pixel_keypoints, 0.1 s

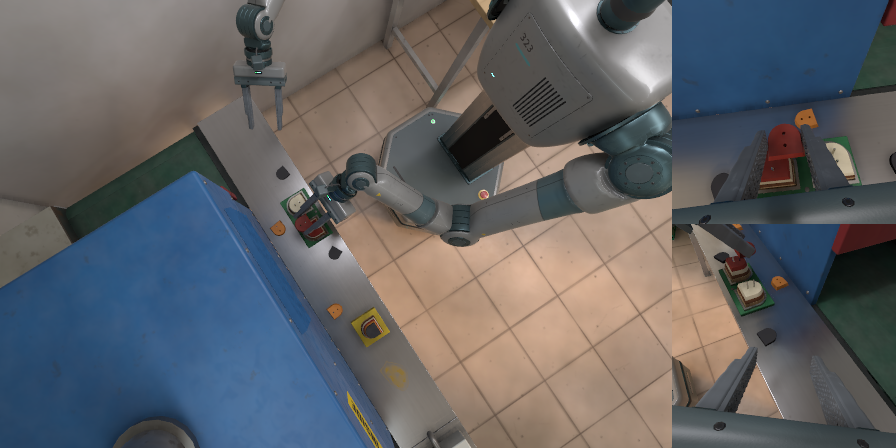R -200 -283 1038, -3 75 66, -100 -4 -1, 68. L -91 -4 1040, -58 46 67, -56 -83 8, 44. Base. Camera 1143, 1 -10 -100

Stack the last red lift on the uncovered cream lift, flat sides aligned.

R425287500 L485436505456457504466480504 B500500500
